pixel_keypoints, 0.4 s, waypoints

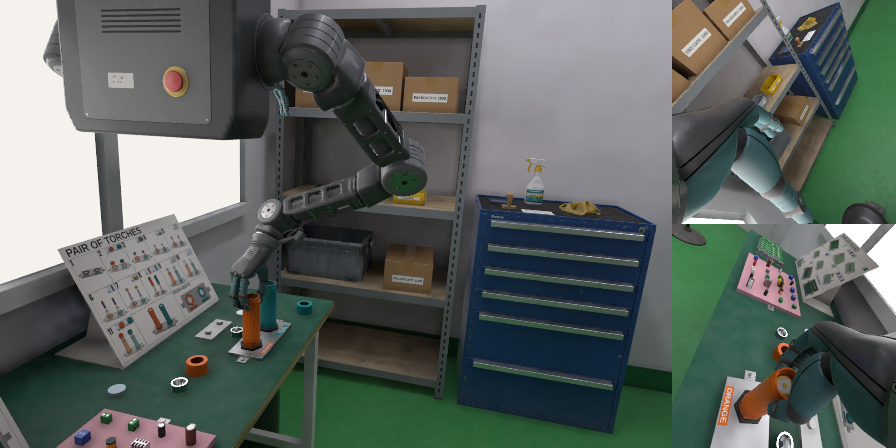R -207 191 1078, -4 97 22, -58 16 -80, 35, tips 14 19 124, 24 68 125, 7 69 125, -10 41 60. L -216 -378 1483, -5 97 23, -77 11 -63, 96, tips 15 12 123, 21 -106 124, 4 -106 125, -13 -107 122. Base. Camera 563, 4 -97 -22

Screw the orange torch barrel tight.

R415545501423615483407615520t505535489i497482494m499481493r500501498 L436275500 B500500500
